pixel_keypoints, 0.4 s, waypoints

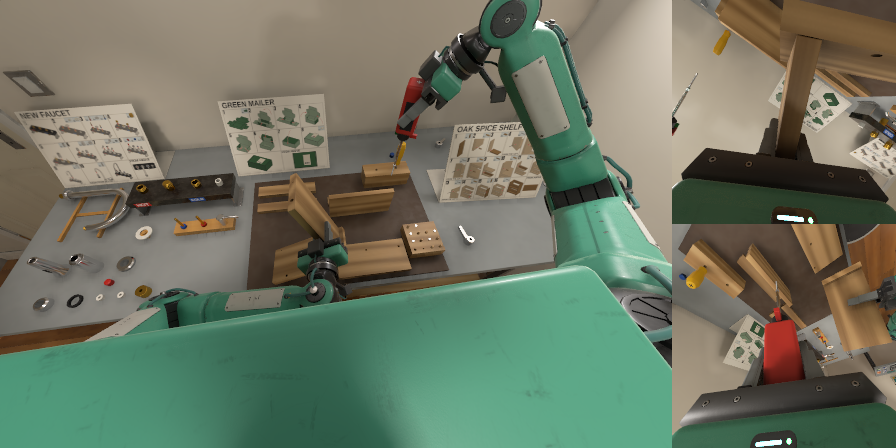R 158 -246 502, -47 31 83, -34 80 -49, 42. L -35 12 595, -4 -69 73, -90 33 27, 18. Base. Head -9 58. Camera 762, 0 -52 -85

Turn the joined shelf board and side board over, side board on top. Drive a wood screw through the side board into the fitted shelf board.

R608221450562293458556311466 L466521437472476455475469453 B500500500
